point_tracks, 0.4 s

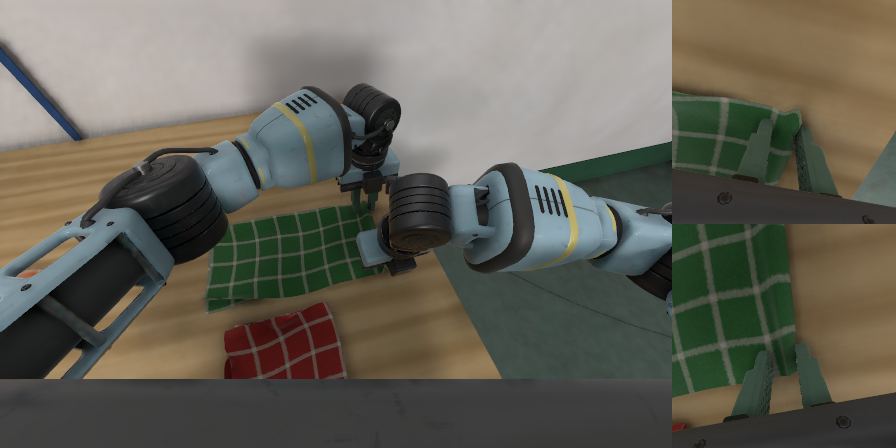R 83 68 514, -7 39 92, 96 -22 16, 23. L 59 -39 591, 2 64 77, 97 -21 15, 23. Base. Head 0 55. Camera 1276, 0 -57 -82
0: (397.4, 237.7, 0.404)
1: (368.8, 262.7, 0.511)
2: (390.5, 257.3, 0.518)
10: (366.0, 158.6, 0.499)
11: (372.1, 202.7, 0.594)
12: (352.9, 206.8, 0.588)
base: (0.000, 0.000, 0.000)
head: (0.000, 0.960)

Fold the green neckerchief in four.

0: (394.3, 238.7, 0.405)
1: (370.5, 262.9, 0.513)
2: (383.9, 259.5, 0.517)
10: (363.3, 160.1, 0.501)
11: (366.8, 204.6, 0.595)
12: (353.8, 207.4, 0.591)
